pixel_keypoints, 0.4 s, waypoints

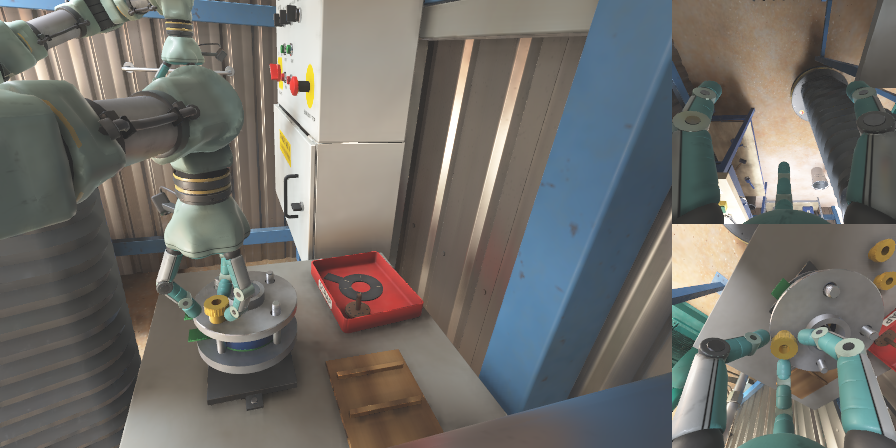R -157 102 464, -6 90 43, 89 -15 42, 38, tips 0 -27 146, 24 13 146, -23 13 146. L -378 -312 908, -5 90 43, 71 34 -62, 142, tips 0 82 147, 71 -41 147, -71 -41 147. Base. Camera 462, 5 -90 -43

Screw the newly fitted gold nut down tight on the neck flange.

R371490500360620504401608496t500504500i496498500m503498500 L347240500368324500340312500 B500500500
